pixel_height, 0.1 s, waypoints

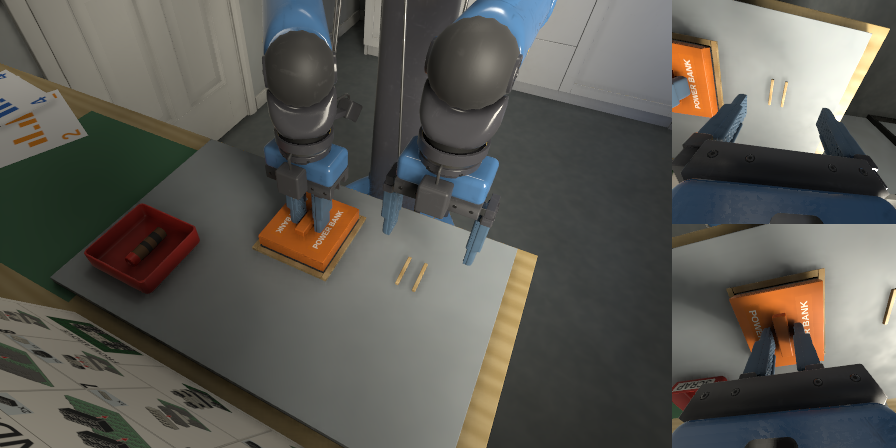R -38 449 415, 0 100 0, 88 0 -47, 28. L 115 407 342, 0 100 -2, 88 0 -47, 94. Base. Camera 501, 0 75 66, 100 0 0

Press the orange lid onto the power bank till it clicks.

R309210063501500500500 L429234094499500500500 B500500500
